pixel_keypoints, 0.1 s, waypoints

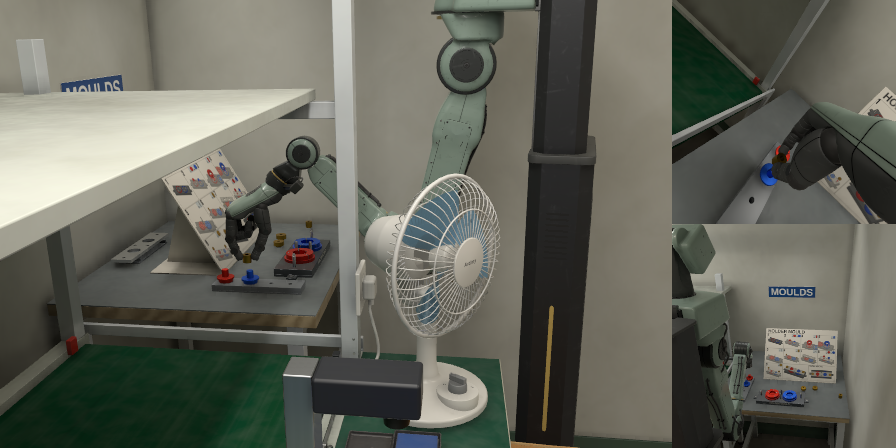R -202 66 1539, -3 96 27, -100 -2 -4, 5, tips 19 38 148, 21 73 150, 8 53 78, -13 49 70. Base. Camera 1371, -3 -96 -27

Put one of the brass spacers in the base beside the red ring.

R445445543449518543441518543t501508497i501492498m500501498r499503498 B501500500
